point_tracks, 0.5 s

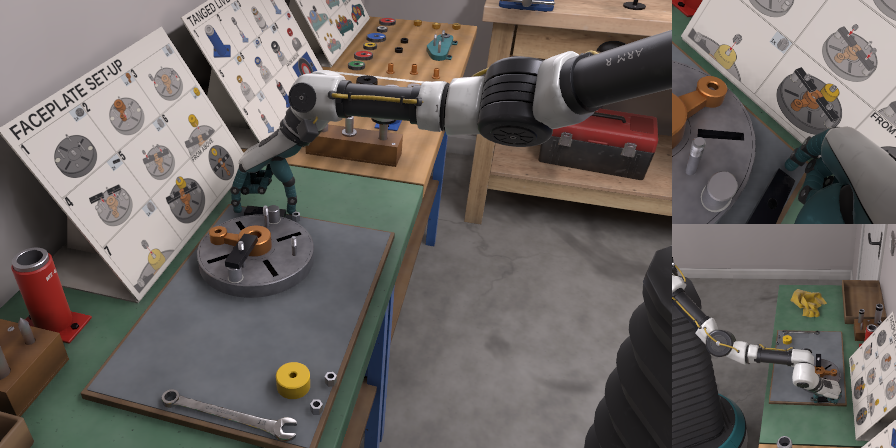R -124 -30 1076, -1 89 46, -100 -3 4, 53, tips 15 0 124, 15 93 125, 6 44 74, -10 40 66, -21 39 59. Base. Camera 633, 0 -81 -58
0: (259.7, 139.7, 1.020)
1: (284.2, 206.1, 1.074)
2: (242.1, 205.0, 1.077)
3: (0.015, 0.000, 0.124)
4: (0.015, 0.093, 0.125)
5: (0.006, 0.044, 0.074)
6: (-0.010, 0.040, 0.066)
7: (-0.021, 0.039, 0.059)
base: (0.000, 0.000, 0.000)

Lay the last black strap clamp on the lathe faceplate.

0: (258.6, 141.3, 1.017)
1: (283.2, 207.7, 1.072)
2: (241.1, 206.6, 1.074)
3: (0.016, 0.000, 0.124)
4: (0.015, 0.094, 0.125)
7: (-0.021, 0.040, 0.059)
